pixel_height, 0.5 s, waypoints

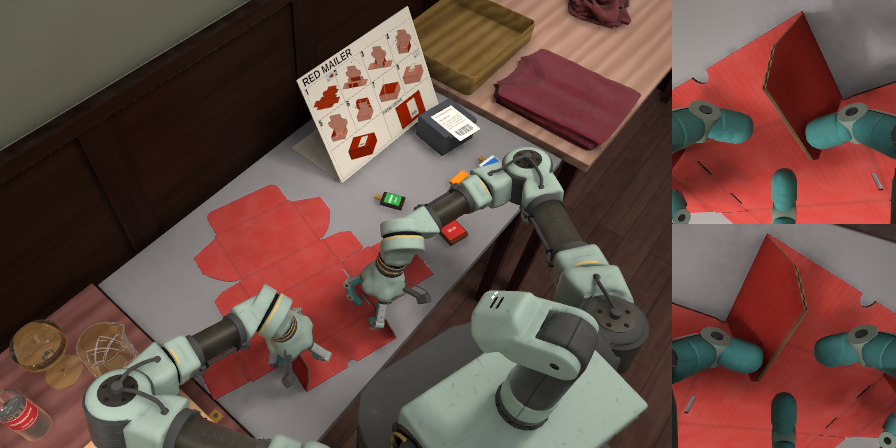R 70 1121 591, -22 97 -14, -82 -26 -51, 39, tips 0 -24 131, 26 15 133, -26 15 133. L -69 1121 503, 22 96 14, -81 26 -52, 40, tips 0 24 131, 26 -15 132, -25 -15 132. Base. Camera 1185, 0 81 59, 100 0 0

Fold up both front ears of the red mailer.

R351327032487500520506t500492503i500500500m500500500 L322344031512500480505t500507503i500500500m500500500 B500500500
